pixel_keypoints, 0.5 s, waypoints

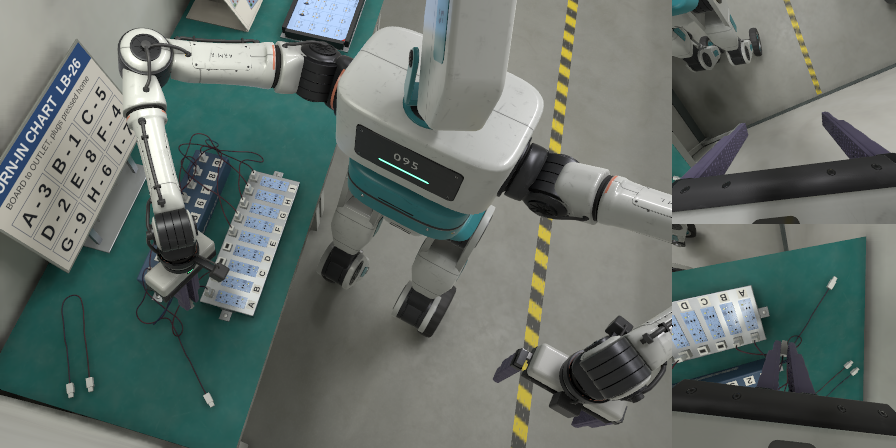R -297 152 1094, -13 55 82, -58 63 -52, 12. L 334 284 894, -2 42 91, 86 47 -20, 128. Base. Camera 1183, 2 -42 -91

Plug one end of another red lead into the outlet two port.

R343526536328539528324551535 L730738500 B500500500
